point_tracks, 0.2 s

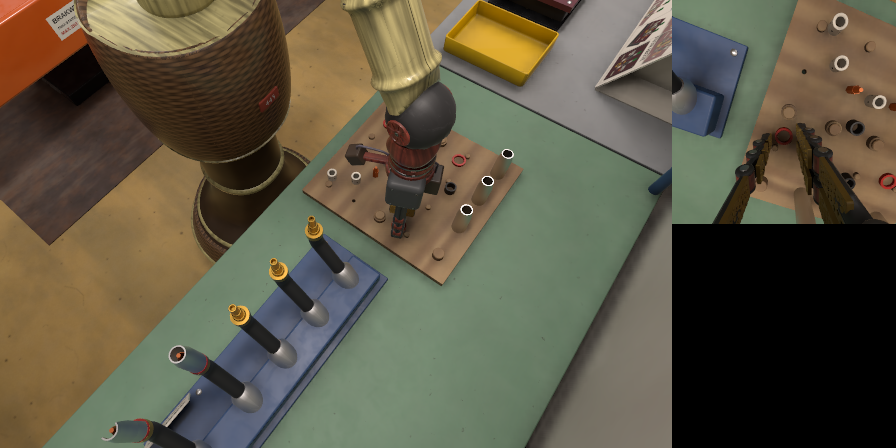R 113 -9 756, 5 43 90, 26 -87 41, 35. Camera 711, -5 -44 -90
0: (405.9, 182.2, 0.648)
1: (396.0, 231.4, 0.745)
2: (402.3, 204.3, 0.767)

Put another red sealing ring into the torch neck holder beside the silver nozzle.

0: (405.0, 186.0, 0.658)
1: (395.5, 234.1, 0.754)
2: (401.6, 207.3, 0.777)
